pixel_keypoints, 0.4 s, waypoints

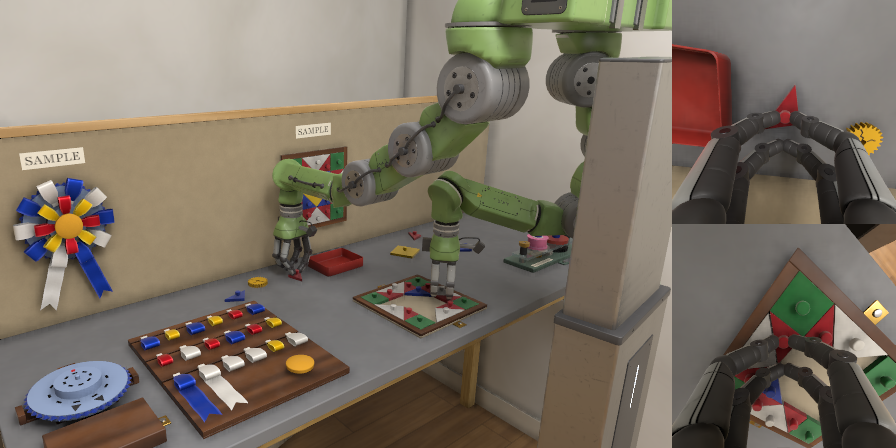R 257 164 1318, 0 95 31, -20 30 -93, 8, tips 18 -12 146, 18 12 146, -18 5 145, -18 -6 145. L -119 118 1470, -1 95 31, -71 21 -67, 8, tips 18 13 146, 18 -11 146, -18 -6 145, -18 5 145. Base. Camera 1452, 0 -95 -31

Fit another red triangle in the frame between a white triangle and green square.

R607530500604594503604604497t500499500i500502500m500501500r500498500 L458488491456553493461550489t500490496i500514494m500514493r500486493 B500500500
